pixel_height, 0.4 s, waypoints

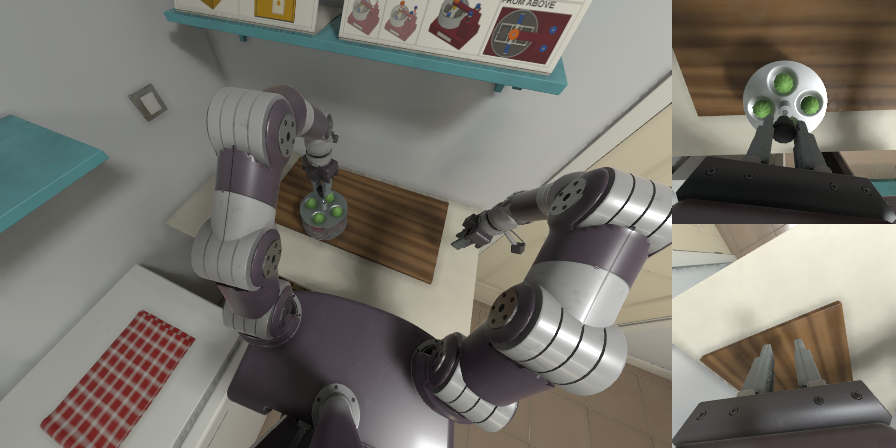R 396 636 343, -16 98 14, -61 1 -79, 30. L -45 543 481, 0 100 0, 80 0 -60, 30. Base. Head 18 57. Camera 770, 0 84 54, 100 0 0

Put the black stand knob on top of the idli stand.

R458240134 L321188227500482501470 B500500500
